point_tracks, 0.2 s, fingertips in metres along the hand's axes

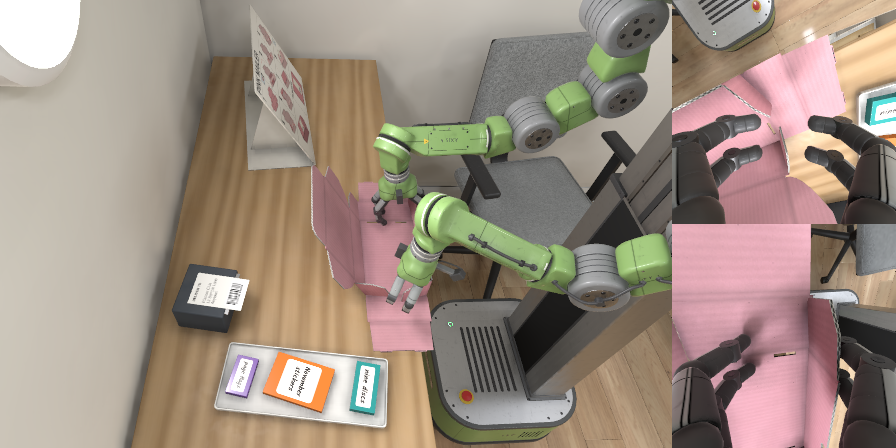R 166 -26 1241, 15 60 78, 99 -12 -10, 74, tips 19 -43 147, 18 46 146, -18 48 146, -18 -42 146. L 147 143 1029, -15 62 77, -41 67 -62, 44, tips 18 30 131, 18 -30 131, -18 -30 131, -18 30 131. Base. Camera 976, 5 -62 -79
0: (396.4, 182.2, 1.147)
1: (380.8, 215.1, 1.246)
2: (416.7, 210.8, 1.237)
3 thumb: (0.019, -0.043, 0.147)
4 index: (0.018, 0.046, 0.146)
5 middle: (-0.018, 0.048, 0.146)
6 ring: (-0.018, -0.042, 0.146)
10: (419.2, 258.2, 0.936)
11: (398.2, 300.7, 1.009)
12: (407.7, 278.1, 1.049)
13 thumb: (0.018, 0.030, 0.131)
14 index: (0.018, -0.030, 0.131)
15 middle: (-0.018, -0.030, 0.131)
16 ring: (-0.018, 0.030, 0.131)
base: (0.000, 0.000, 0.000)

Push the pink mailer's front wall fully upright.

0: (395.5, 184.7, 1.154)
1: (380.3, 217.7, 1.253)
2: (417.9, 212.4, 1.242)
3 thumb: (0.019, -0.049, 0.147)
4 index: (0.018, 0.045, 0.146)
5 middle: (-0.018, 0.042, 0.146)
6 ring: (-0.018, -0.053, 0.147)
10: (417.5, 253.2, 0.956)
11: (400.9, 296.6, 1.028)
12: (399.7, 271.5, 1.069)
15 middle: (-0.018, -0.031, 0.131)
